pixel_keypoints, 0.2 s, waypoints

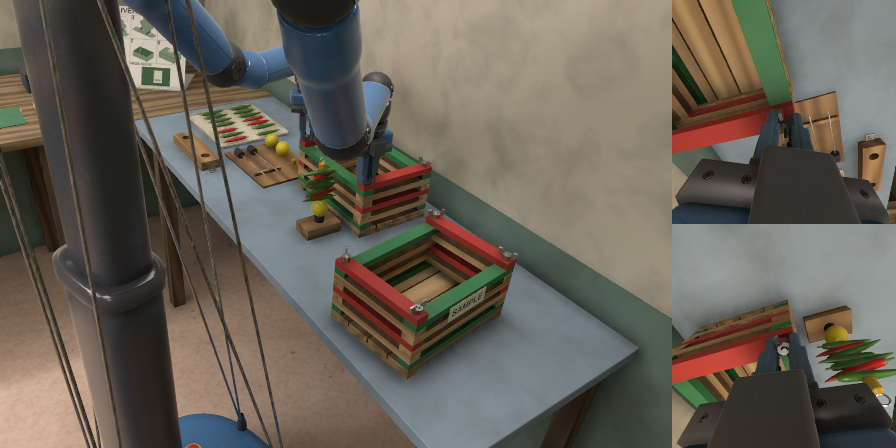R 73 -112 1417, -7 84 54, -89 20 -42, 16. L -78 -244 1598, -6 83 55, -99 2 -15, 16. Base. Camera 843, 7 -83 -55

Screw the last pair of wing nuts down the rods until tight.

R534361500533429497526430504 L472303500467365502474366498 B500500500
